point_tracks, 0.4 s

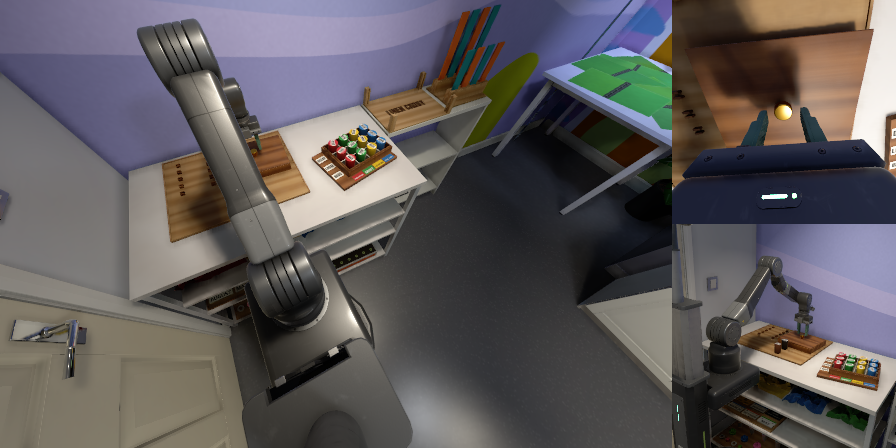R -343 -312 920, 1 51 86, 92 -33 19, 46. Base. Camera 720, 0 -51 -86
0: (240.8, 120.6, 0.817)
1: (243.5, 149.1, 0.914)
2: (259.5, 144.8, 0.926)
base: (0.000, 0.000, 0.000)

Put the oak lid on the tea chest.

0: (242.8, 126.0, 0.836)
1: (245.2, 153.4, 0.933)
2: (260.9, 149.1, 0.946)
